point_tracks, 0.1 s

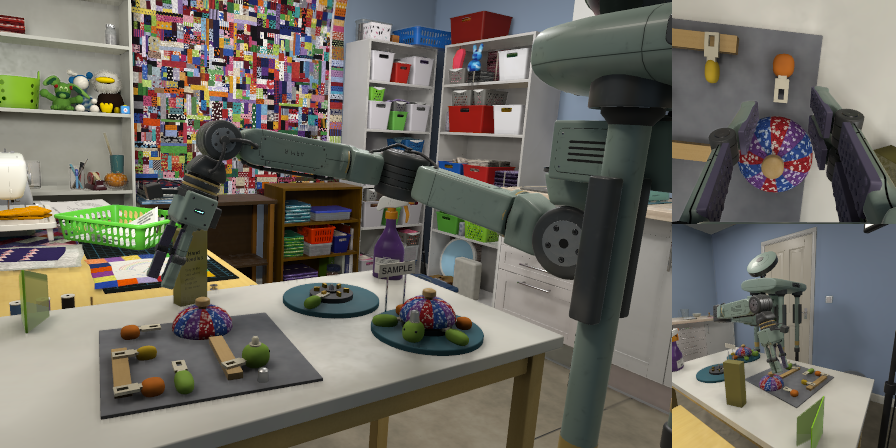R -290 85 882, -36 93 -3, -51 -17 84, 44. Base. Camera 365, 5 -98 -18
0: (191.2, 207.2, 0.886)
1: (170.0, 277.4, 0.855)
2: (161.2, 268.0, 0.909)
base: (0.000, 0.000, 0.000)

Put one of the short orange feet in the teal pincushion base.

0: (163.7, 220.0, 0.861)
1: (140.6, 292.7, 0.834)
2: (136.1, 281.6, 0.890)
